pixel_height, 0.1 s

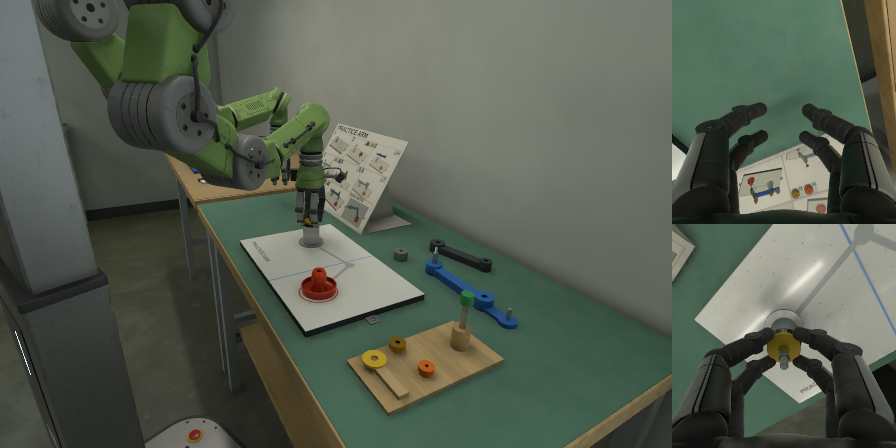R -59 377 954, 0 100 0, -20 0 -98, 19, tips 19 -18 146, 18 17 146, -18 17 146, -18 -18 147. L -183 362 1294, 1 100 0, 2 0 100, 38, tips 18 27 147, 18 -27 147, -18 -27 147, -18 27 147. Base. Camera 461, 1 38 93, 100 -2 0

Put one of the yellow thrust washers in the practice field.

R310219083500500500502t500498500i500500499m500500499r500500499 L280178099500500500499i500500500m500500500r500500500 B500500500
